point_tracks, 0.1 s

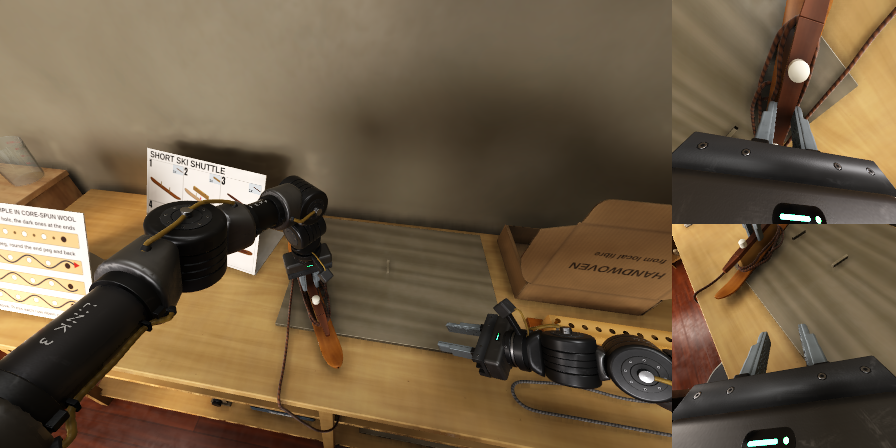R 243 243 630, -64 13 75, 57 -57 59, 40. L -69 159 780, 0 72 69, -94 24 -25, 21. Base. Camera 1521, 0 -72 -69
0: (509.2, 346.4, 0.540)
1: (443.1, 347.5, 0.612)
2: (452.9, 325.2, 0.648)
10: (306.1, 253.5, 0.698)
11: (301.7, 285.2, 0.775)
12: (316.5, 280.7, 0.786)
base: (0.000, 0.000, 0.000)

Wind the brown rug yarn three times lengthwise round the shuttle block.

10: (306.1, 253.4, 0.698)
11: (305.5, 284.0, 0.778)
12: (312.8, 281.8, 0.783)
